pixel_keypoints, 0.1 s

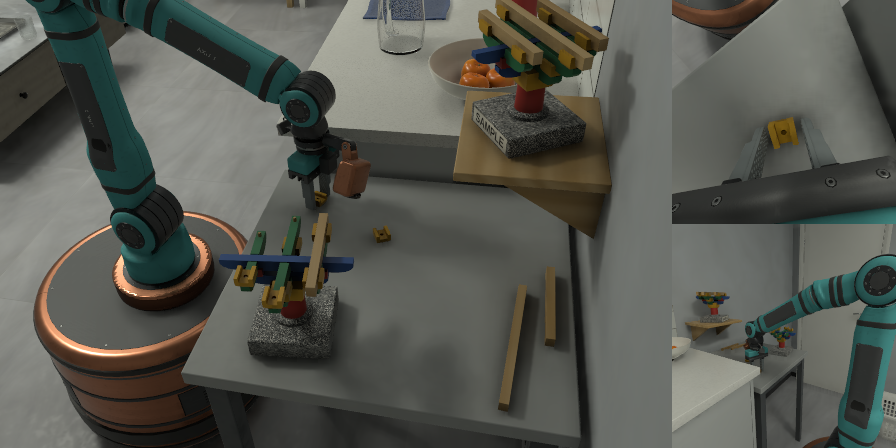R -37 -55 1310, 6 77 64, 55 -56 62, 41. Base. Camera 805, -7 -77 -64

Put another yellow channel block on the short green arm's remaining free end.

R476386500478463509483455490
